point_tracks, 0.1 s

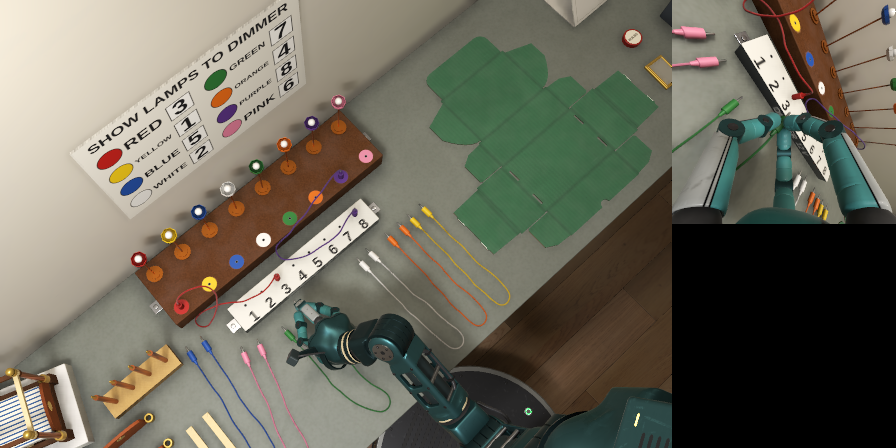R -64 168 1364, -54 -38 75, 43 -89 -14, 8, tips 0 -13 152, 7 4 150, -12 7 152. Base. Camera 2211, 0 -30 -96
0: (335.7, 340.7, 1.274)
1: (299.2, 315.8, 1.366)
2: (305.2, 303.4, 1.362)
3: (0.000, -0.013, 0.152)
4: (0.007, 0.004, 0.150)
5: (-0.012, 0.007, 0.152)
base: (0.000, 0.000, 0.000)

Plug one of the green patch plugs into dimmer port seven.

0: (338.7, 315.5, 1.271)
1: (302.8, 289.2, 1.361)
2: (307.3, 280.2, 1.358)
3: (0.000, -0.010, 0.151)
4: (0.007, 0.005, 0.150)
5: (-0.008, 0.005, 0.150)
